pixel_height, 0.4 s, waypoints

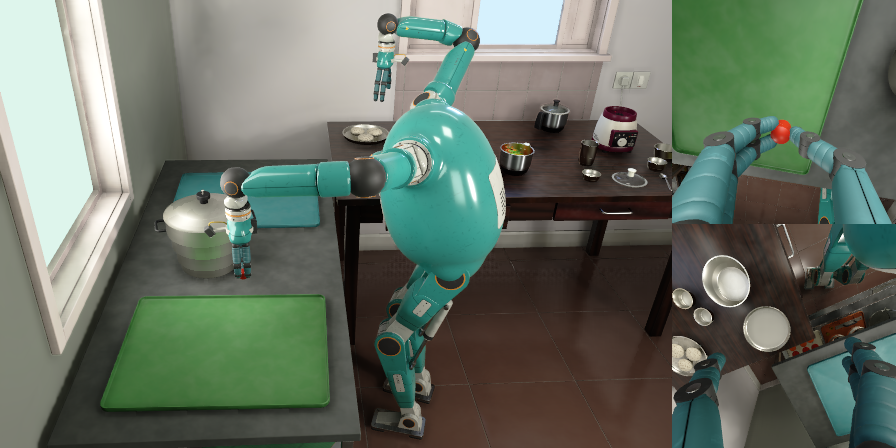R 185 715 2170, 0 100 0, -30 0 -95, 126, tips 0 -75 146, 12 74 147, -12 74 147. L -216 881 1271, 1 100 -5, -16 6 99, 10, tips 0 13 145, 12 -14 146, -12 -15 147. Base. Camera 1046, 1 51 86, 100 -2 0

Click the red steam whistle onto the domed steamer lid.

L221220225500500500490t500481491i500515494m500516493 B500500500
